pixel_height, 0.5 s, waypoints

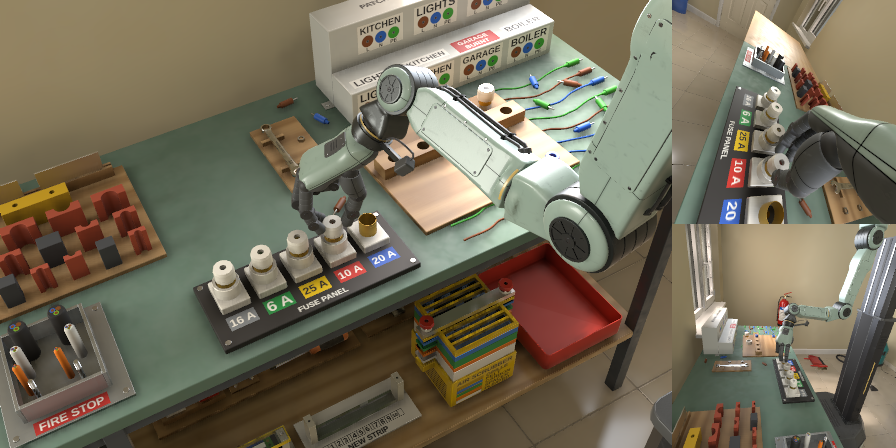R -61 887 879, 0 100 -1, -100 0 -1, 23, tips 18 34 148, 31 77 150, 7 76 149, -13 48 73. Base. Camera 975, -4 71 70, 100 6 0

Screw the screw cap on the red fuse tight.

R331219087500567500485t505531489i497484494m500488495r500502495 B500500500
